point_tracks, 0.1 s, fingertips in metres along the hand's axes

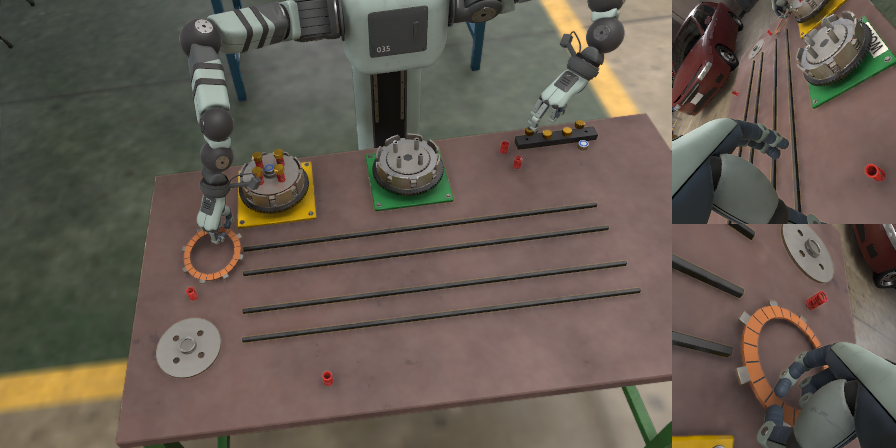R -259 19 1335, 17 46 87, -48 81 -33, 4, tips 14 26 91, 18 47 92, 6 38 52, -8 36 47. L 470 -234 1272, 8 62 78, 83 -47 30, 75, tips 13 5 104, 20 -83 105, 5 -83 105, -8 -34 55. Base. Camera 1052, -9 -62 -78
0: (204.9, 206.3, 1.230)
1: (226.8, 227.2, 1.339)
2: (221.2, 235.5, 1.331)
3 thumb: (0.014, 0.026, 0.091)
4 index: (0.018, 0.047, 0.092)
5 middle: (0.006, 0.038, 0.052)
6 ring: (-0.008, 0.036, 0.047)
10: (558.9, 73.0, 1.178)
11: (561.9, 108.9, 1.286)
12: (531.2, 126.8, 1.258)
13 thumb: (0.013, 0.005, 0.104)
14 index: (0.020, -0.083, 0.105)
15 middle: (0.005, -0.083, 0.105)
16 ring: (-0.008, -0.034, 0.055)
base: (0.000, 0.000, 0.000)

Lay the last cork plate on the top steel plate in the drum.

0: (214.2, 212.0, 1.217)
1: (235.8, 233.9, 1.324)
2: (230.7, 240.8, 1.318)
3 thumb: (0.018, 0.037, 0.086)
4 index: (0.018, 0.038, 0.087)
10: (559.2, 73.2, 1.178)
11: (562.0, 109.0, 1.286)
12: (531.4, 126.9, 1.258)
